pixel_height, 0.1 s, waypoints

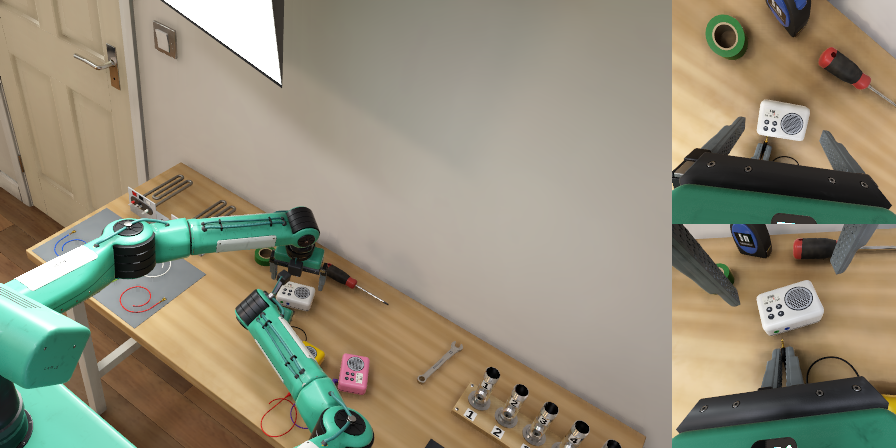R 4 1196 1006, 22 76 61, 94 0 -34, 7. L 46 1132 1069, 4 99 16, 98 0 -21, 110. Camera 1213, 8 66 75, 99 -13 0

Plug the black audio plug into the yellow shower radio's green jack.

R276313017501501500493 L297278081500501500500
